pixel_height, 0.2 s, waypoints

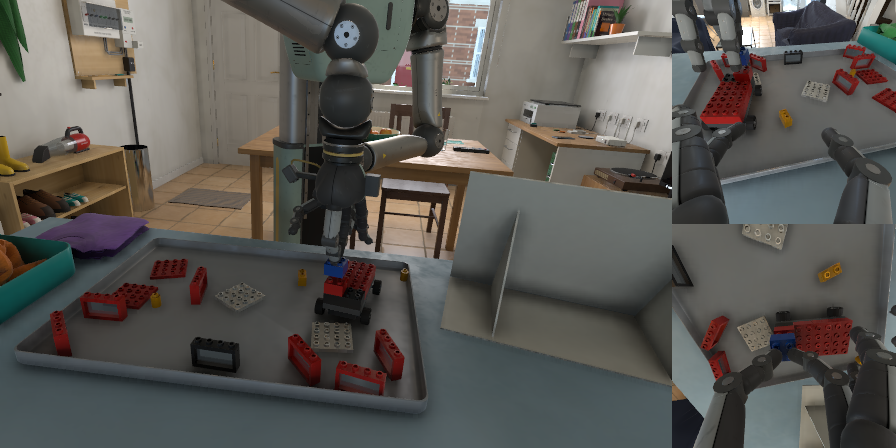R 19 281 572, 1 100 0, 29 0 96, 5, tips 0 -11 145, 23 79 144, 0 12 147, -23 83 143. L -17 327 753, -26 43 -86, -94 8 32, 88, tips 0 54 145, 23 -99 133, 0 -52 147, -23 -102 129. Base. Camera 410, 2 38 92, 100 -6 0

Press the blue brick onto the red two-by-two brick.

R336250129500500500495t500507497i500500500m500488495r500500500 L329234079500499500499t500500500i500496496m500499500r500500500 B500500500
